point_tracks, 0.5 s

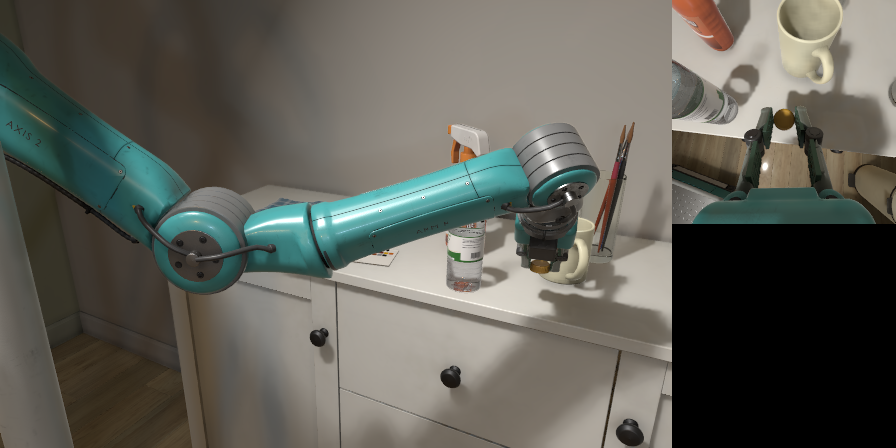R 299 50 758, 27 48 83, 92 11 -37, 27. Camera 388, -3 -94 -33
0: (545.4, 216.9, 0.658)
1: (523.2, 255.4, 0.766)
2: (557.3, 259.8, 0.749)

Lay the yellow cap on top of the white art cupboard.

0: (539.9, 253.7, 0.679)
1: (532.2, 287.9, 0.781)
2: (546.5, 290.4, 0.773)
